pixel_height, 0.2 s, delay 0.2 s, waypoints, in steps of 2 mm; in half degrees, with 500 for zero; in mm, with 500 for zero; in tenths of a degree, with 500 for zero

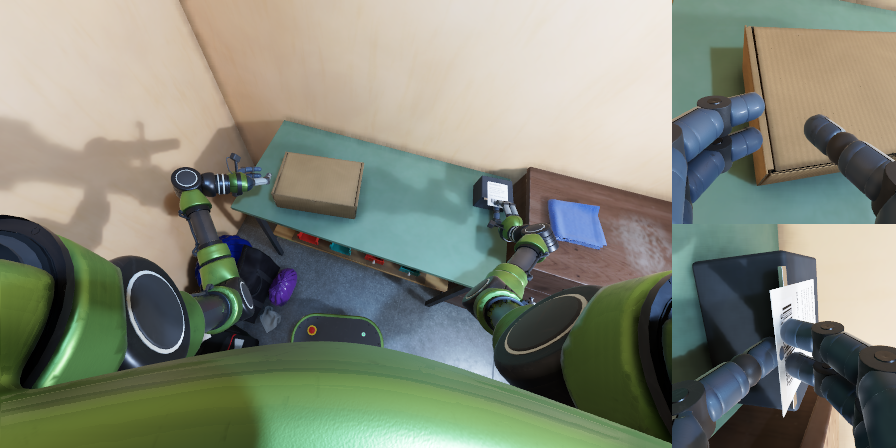R 620 823 475, 7 30 95, 7 -95 30, 0, tips 0 -9 145, 12 7 146, -12 7 147. L -250 686 521, 40 59 70, 90 -14 -40, 24, tips 0 21 146, 12 -20 147, -12 -20 146. Base. Camera 1661, 0 90 44, 100 0 0

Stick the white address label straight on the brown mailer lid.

R497205419500499501500t500522488i500486493m500482491 L261173488500500500499t500500500i500500500m500500500 B500500500
